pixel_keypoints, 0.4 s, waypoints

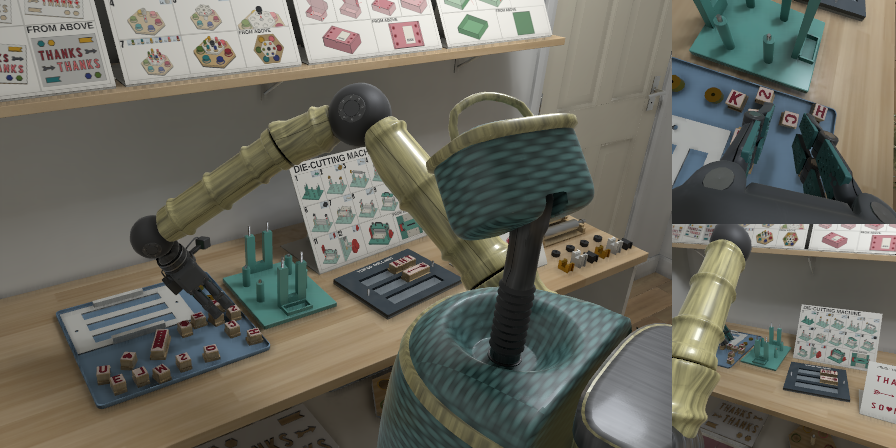R -270 172 1463, 42 64 65, 55 38 -74, 36. Camera 914, 3 -89 -45

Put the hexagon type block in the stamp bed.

R318570506346608505355627505
